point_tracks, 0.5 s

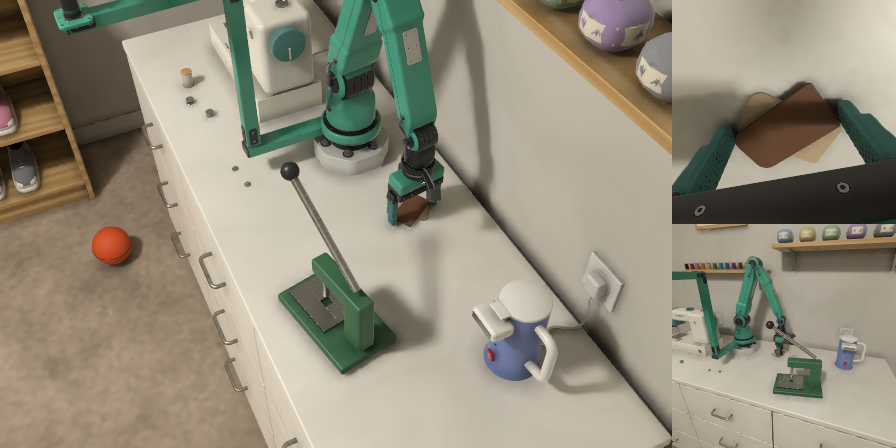R 167 -32 1680, 0 65 76, -85 40 -34, 96. Camera 1232, -3 -68 -73
0: (416.1, 169.8, 1.589)
1: (433.2, 197.8, 1.700)
2: (389.6, 218.9, 1.661)

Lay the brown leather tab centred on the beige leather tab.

0: (416.4, 165.8, 1.581)
1: (436.0, 193.1, 1.695)
2: (387.1, 216.7, 1.650)
